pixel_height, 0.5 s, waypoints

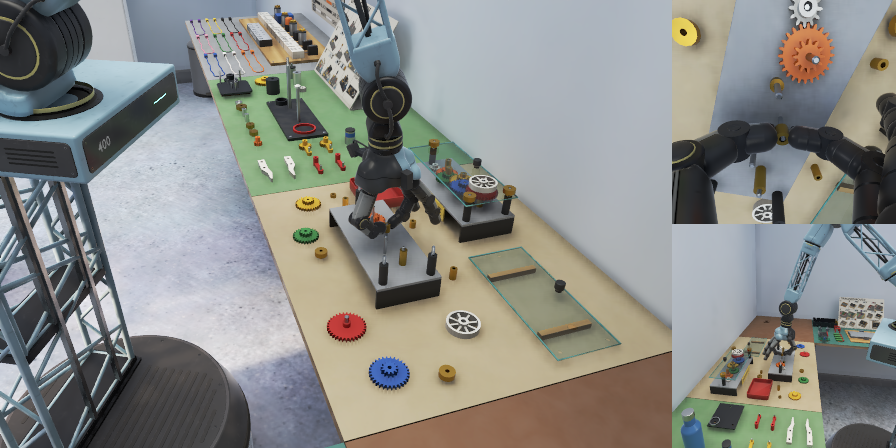R 100 591 896, 7 100 5, 81 -9 57, 8, tips 0 -18 157, 30 96 176, 0 13 159, -30 97 176. Base. Camera 666, 0 54 84, 100 0 0

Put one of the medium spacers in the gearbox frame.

R386237053500500500492t500503498i500500500m500494497r500500500
